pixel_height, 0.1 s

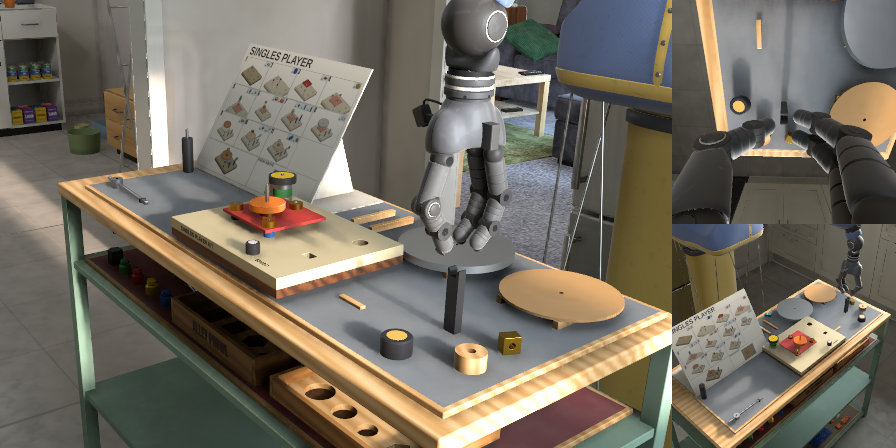R 164 354 974, 0 100 1, 81 -1 59, 22, tips 0 -23 176, 15 21 178, -15 22 178. Base. Camera 500, 1 33 94, 100 -3 0

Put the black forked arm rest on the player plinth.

R459241137499497500501t500500500i500500500m500500500 B500500500
